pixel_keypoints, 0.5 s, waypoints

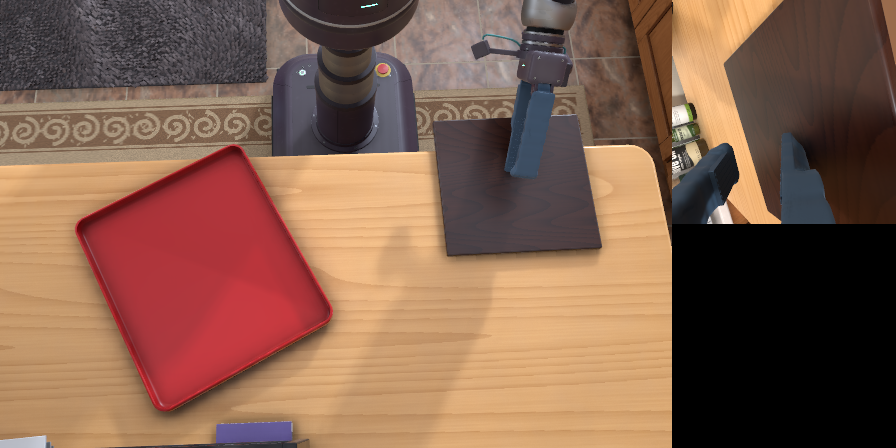R 298 -95 1036, -11 94 31, 8 -30 95, 46. Camera 986, 0 -31 -95

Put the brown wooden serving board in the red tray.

R694294503683410506675397505
